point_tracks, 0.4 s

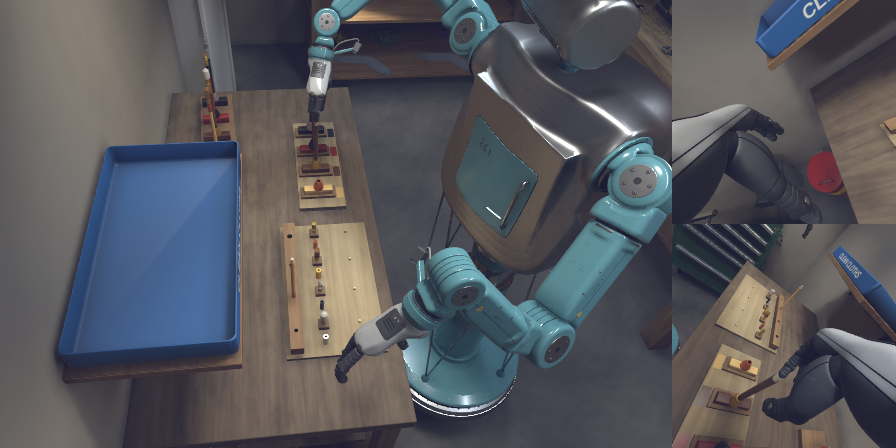R -45 -297 1392, -5 64 77, -24 73 -63, 20, tips 15 22 124, 15 70 124, 7 43 73. L 61 222 870, -4 63 77, 90 -31 30, 96, tips 15 12 123, 21 -106 124, 4 -106 125. Base. Camera 1104, 4 -63 -77
0: (319.4, 72.7, 1.300)
1: (320.0, 107.1, 1.405)
2: (316.0, 116.1, 1.379)
3: (0.015, 0.022, 0.124)
4: (0.015, 0.070, 0.124)
5: (0.007, 0.043, 0.073)
10: (379.2, 321.3, 0.777)
11: (402.0, 343.5, 0.887)
12: (340.4, 370.1, 0.853)
13: (0.015, 0.012, 0.123)
14: (0.021, -0.106, 0.124)
15: (0.004, -0.106, 0.125)
base: (0.000, 0.000, 0.000)

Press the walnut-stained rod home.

0: (319.7, 77.9, 1.314)
1: (320.6, 111.0, 1.420)
2: (316.5, 120.4, 1.394)
3: (0.016, 0.022, 0.124)
4: (0.015, 0.074, 0.126)
5: (0.007, 0.044, 0.073)
10: (378.6, 321.2, 0.778)
11: (401.5, 343.3, 0.888)
12: (339.9, 370.0, 0.854)
